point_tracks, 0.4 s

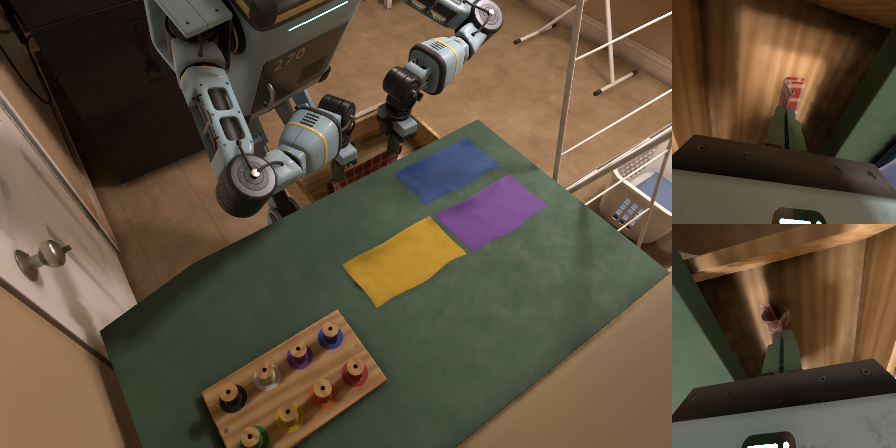R 3 -133 1170, 1 58 81, -56 -67 49, 2. L 159 -213 1232, -1 60 80, 55 67 -50, 2. Base. Camera 1645, 0 -58 -81
0: (335.6, 140.2, 1.073)
1: (338.5, 175.8, 1.165)
2: (333.8, 170.7, 1.176)
10: (396.4, 113.3, 1.136)
11: (393.8, 149.6, 1.227)
12: (389.0, 145.0, 1.238)
base: (0.000, 0.000, 0.000)

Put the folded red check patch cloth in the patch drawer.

0: (327.8, 140.6, 1.112)
1: (331.8, 175.7, 1.202)
2: (326.9, 170.5, 1.214)
10: (387.5, 114.1, 1.176)
11: (386.4, 149.5, 1.266)
12: (382.0, 145.3, 1.277)
